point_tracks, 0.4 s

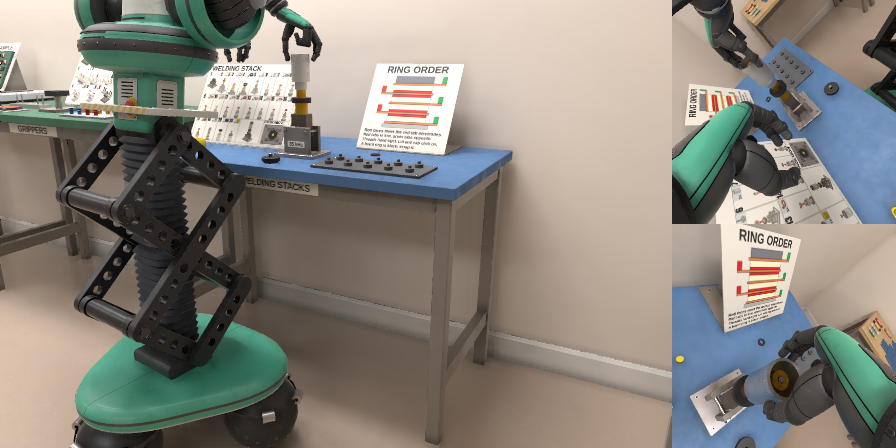R -103 -491 1598, 1 96 29, 100 -1 0, 60, tips 15 9 124, 24 84 126, 6 84 126, -10 40 66, -21 39 59. L -322 -531 1740, 1 96 29, -79 -18 59, 36, tips 15 -21 124, 24 -73 126, 6 -72 125, -10 -40 66, -21 -39 60. Base. Camera 1049, -1 -95 -30
0: (298.6, 11.8, 1.563)
1: (286.1, 55.7, 1.598)
2: (313.5, 55.5, 1.598)
3: (0.015, 0.009, 0.124)
4: (0.024, 0.084, 0.126)
5: (0.006, 0.084, 0.126)
6: (-0.010, 0.040, 0.066)
7: (-0.021, 0.039, 0.059)
10: (231.6, 16.6, 1.705)
11: (228.1, 56.7, 1.757)
12: (240.1, 56.7, 1.724)
13: (0.015, -0.021, 0.124)
14: (0.024, -0.073, 0.126)
15: (0.006, -0.072, 0.125)
16: (-0.010, -0.040, 0.066)
17: (-0.021, -0.039, 0.060)
base: (0.000, 0.000, 0.000)

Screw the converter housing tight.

0: (298.2, 11.4, 1.562)
1: (288.7, 55.4, 1.582)
2: (310.4, 55.0, 1.613)
3: (0.015, 0.011, 0.124)
4: (0.024, 0.075, 0.126)
5: (0.006, 0.075, 0.126)
10: (231.8, 16.4, 1.704)
11: (228.2, 56.6, 1.756)
12: (240.2, 56.6, 1.723)
